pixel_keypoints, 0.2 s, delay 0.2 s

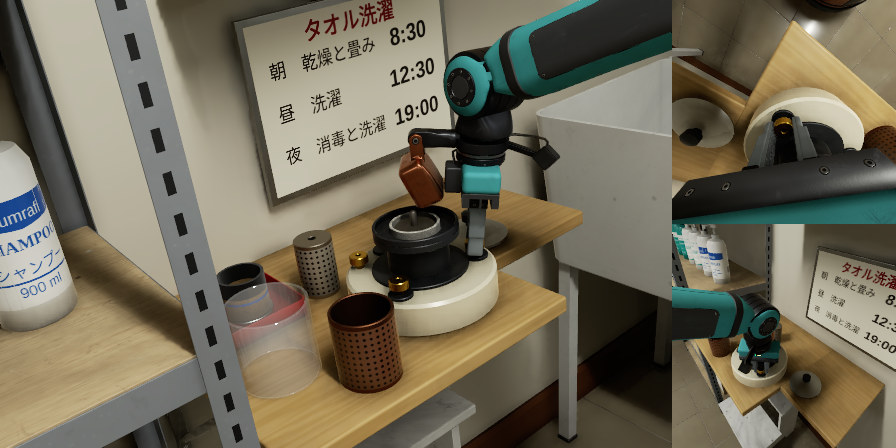R 192 24 983, 2 91 42, -13 42 -90, 24. Camera 518, -16 -90 -40

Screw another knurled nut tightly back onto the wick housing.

R642403499637511506637539493
